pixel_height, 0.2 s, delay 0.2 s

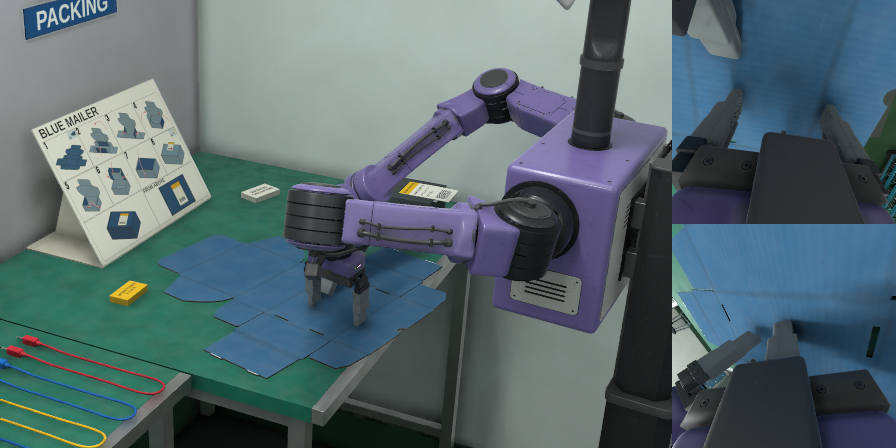R 17 913 1773, -35 81 -46, 48 58 65, 0. L 36 906 1685, 6 99 13, 80 4 -60, 94. Base. Camera 929, 2 40 92, 100 -4 0

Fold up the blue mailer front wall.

R325291008501500499501 L335314006497501497500 B500500500
